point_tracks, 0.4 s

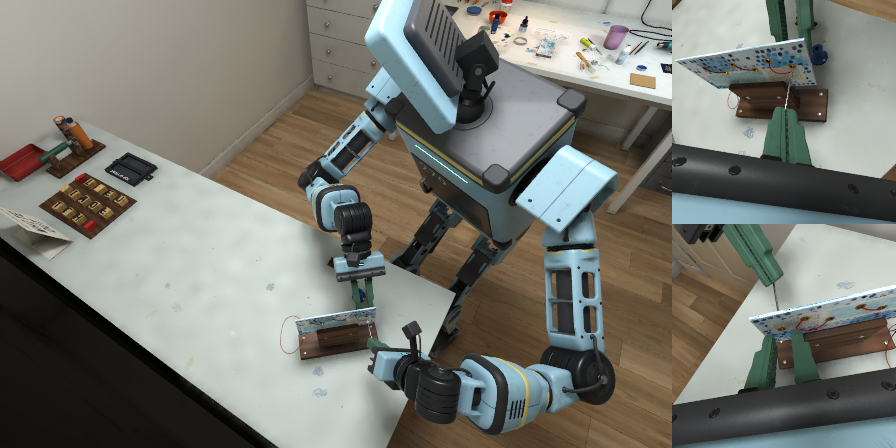R 67 193 874, 14 98 12, -99 15 -6, 17. L 83 263 817, -42 -11 90, 88 18 44, 1. Base. Camera 1741, -4 -62 -78
0: (356.8, 255.5, 0.860)
1: (371.4, 304.3, 0.875)
2: (355.7, 306.9, 0.873)
10: (405.7, 368.7, 0.709)
11: (377.0, 343.6, 0.822)
12: (369.1, 343.2, 0.813)
base: (0.000, 0.000, 0.000)

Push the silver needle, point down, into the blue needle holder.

0: (357.1, 255.7, 0.860)
1: (371.6, 304.5, 0.875)
2: (355.9, 307.0, 0.873)
10: (401.0, 352.8, 0.729)
11: (373.5, 330.4, 0.841)
12: (366.0, 329.9, 0.833)
